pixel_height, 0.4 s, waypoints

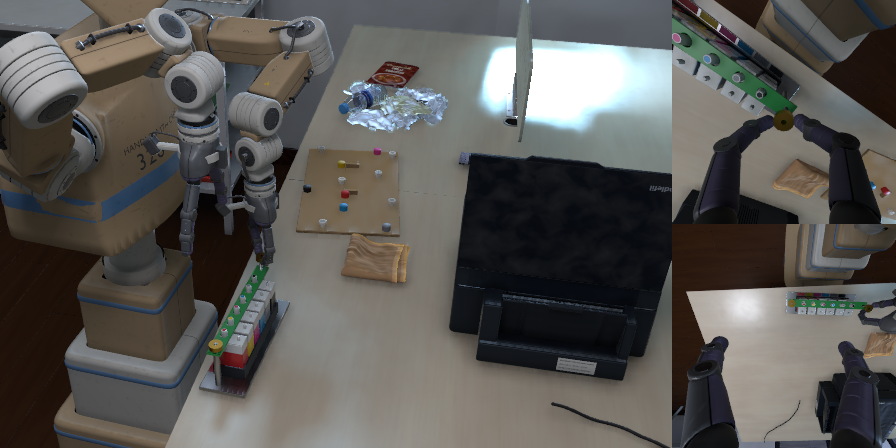R -189 709 1091, 0 100 0, 25 0 97, 126, tips 0 -74 146, 0 74 147. L -128 961 1361, 0 100 0, -42 0 91, 21, tips 0 19 146, 0 -19 147. Base. Camera 1094, 1 55 84, 100 -2 0

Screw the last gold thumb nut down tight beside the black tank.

Rt500500500i500500500 L260257121500500500486t500495499i500507497 B500500500
